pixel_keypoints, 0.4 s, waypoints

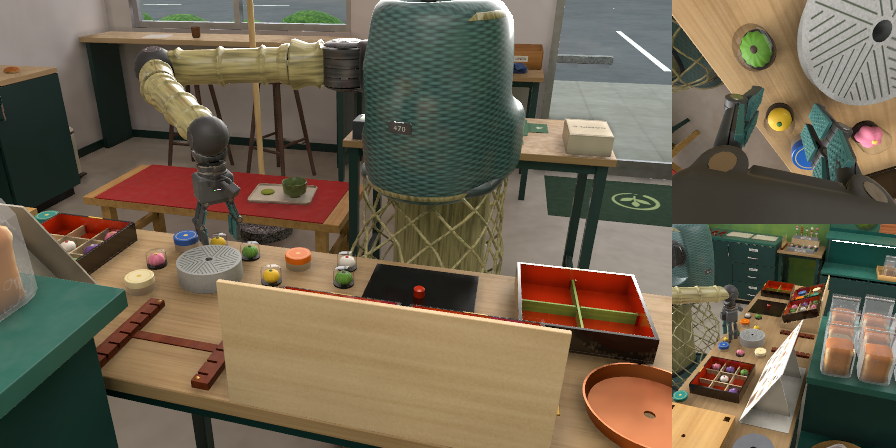R -269 22 1328, 1 91 42, -88 21 -43, 62. Base. Camera 1460, -1 -91 -42

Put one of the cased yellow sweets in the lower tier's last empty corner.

R378442502396511498371518505 B500500500
